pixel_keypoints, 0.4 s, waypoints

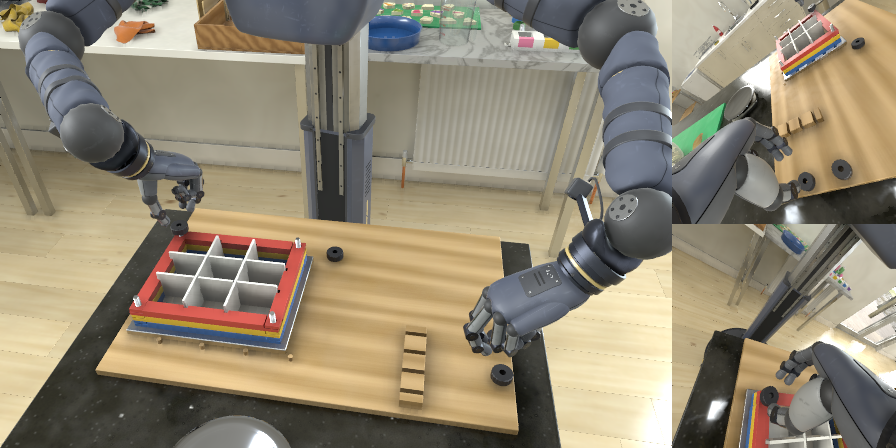R -259 -22 878, 2 78 62, 53 -53 66, 33, tips 15 23 124, 24 71 126, 7 71 125, -10 40 66, -22 39 59. L 212 147 689, 1 78 63, 100 -5 5, 33, tips 15 -23 125, 24 -70 125, 7 -71 125, -10 -40 66, -21 -39 59. Base. Camera 635, -2 -78 -62

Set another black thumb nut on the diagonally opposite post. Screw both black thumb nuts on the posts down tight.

R324382500327494498352465502t500500500i500500500m500500500r500500500l500500500 L685595520685691517649695517t500500500m500500500r500500500l500500499 B500500500
